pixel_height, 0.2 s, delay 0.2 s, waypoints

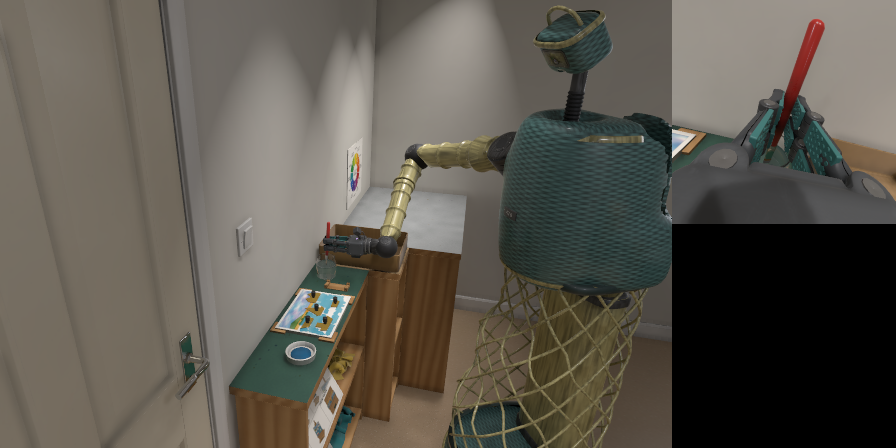R -22 797 1712, -96 7 27, 27 -1 96, 12. Camera 944, 0 38 92, 100 -1 0

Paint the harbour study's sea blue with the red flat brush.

R327231199500500500488
